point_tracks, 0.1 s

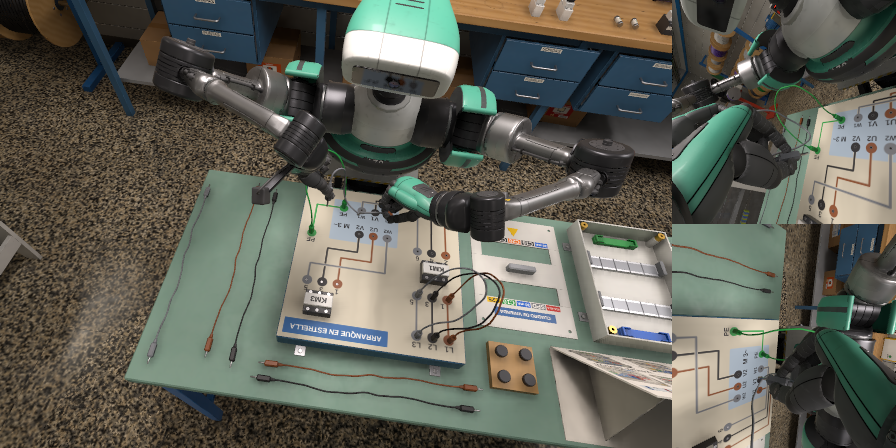R -19 -66 773, 52 47 71, -55 -45 70, 1, tips 17 36 124, 16 58 125, 7 45 63, -10 43 56, -22 42 51. L 106 -20 773, -45 44 78, 45 86 -22, 0, tips 16 -37 124, 16 -59 125, 7 -45 63, -10 -43 56, -22 -42 51. Base. Camera 875, 7 -55 -83
0: (289.3, 153.4, 0.687)
1: (328.3, 191.7, 0.765)
2: (322.8, 187.6, 0.780)
3: (0.017, 0.036, 0.124)
4: (0.016, 0.058, 0.125)
5: (0.007, 0.045, 0.063)
6: (-0.010, 0.043, 0.056)
7: (-0.022, 0.042, 0.051)
10: (426.6, 181.2, 0.680)
11: (390.9, 217.1, 0.771)
12: (386.0, 208.5, 0.775)
13: (0.016, -0.037, 0.124)
14: (0.016, -0.059, 0.125)
15: (0.007, -0.045, 0.063)
16: (-0.010, -0.043, 0.056)
17: (-0.022, -0.042, 0.051)
base: (0.000, 0.000, 0.000)

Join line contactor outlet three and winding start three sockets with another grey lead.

0: (300.5, 142.4, 0.724)
1: (339.6, 175.5, 0.803)
2: (335.8, 170.1, 0.817)
3: (0.017, 0.049, 0.119)
4: (0.018, 0.045, 0.120)
10: (458.0, 194.2, 0.697)
11: (413.2, 225.7, 0.782)
12: (410.3, 216.4, 0.789)
13: (0.017, -0.050, 0.119)
14: (0.018, -0.045, 0.120)
15: (0.007, -0.046, 0.062)
17: (-0.021, -0.042, 0.051)
